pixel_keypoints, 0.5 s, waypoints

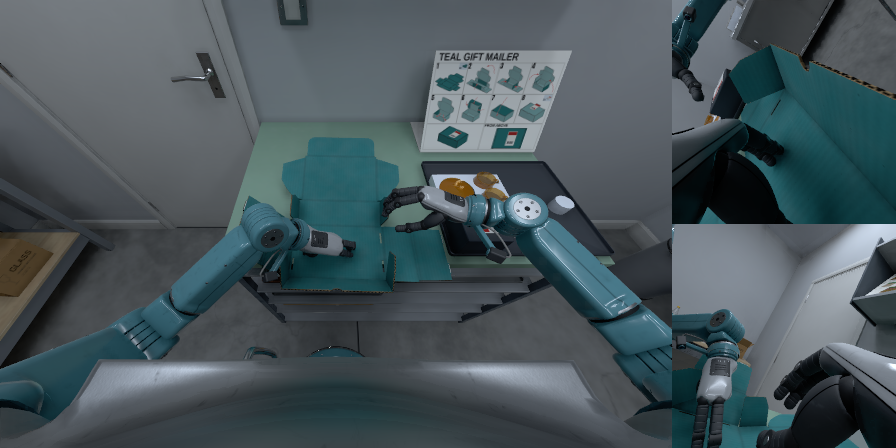R 127 -10 487, -72 36 59, -63 -70 -34, 35, tips 15 22 124, 21 72 126, 4 72 125. L -22 74 584, 0 28 96, -100 1 0, 96, tips 15 10 123, 22 -107 124, 4 -103 125. Base. Head 0 56. Camera 540, 0 -56 -83

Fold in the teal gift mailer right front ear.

R612452581561499533550456547t500492500i500507500m500507500 L488531527471545522510545521t504494501i502497498m500505501 B500500500 E501499
